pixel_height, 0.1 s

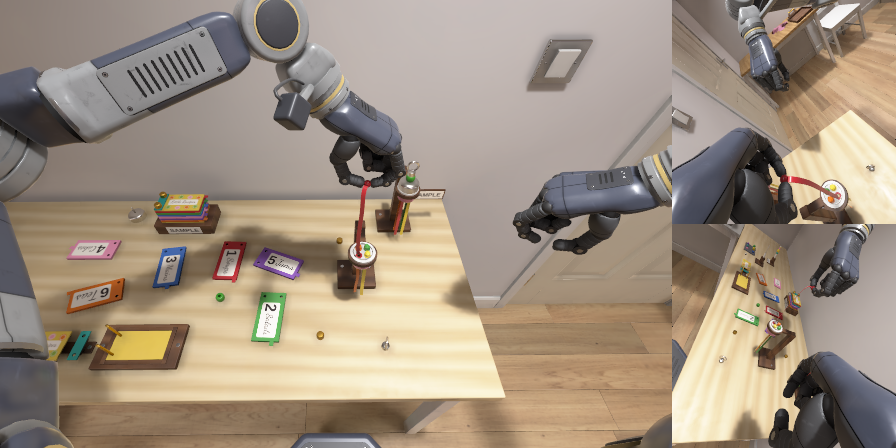R 299 361 269, -1 100 0, -91 -1 42, 6, tips 18 32 106, 18 62 108, 7 43 74, -10 40 66, -21 39 60. L 46 315 342, 0 100 0, -100 0 0, 0, tips 17 -35 106, 18 -57 108, 7 -43 68, -10 -41 60, -22 -41 55. Base. Head 0 49. Camera 657, 0 76 65, 100 0 0

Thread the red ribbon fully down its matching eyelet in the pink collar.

R542244295500500500501t500500500i500500500m500500500r500500500l500500500 L366191330503500500501t500497499i501503498m500500500r501500500l500500500 B500500500
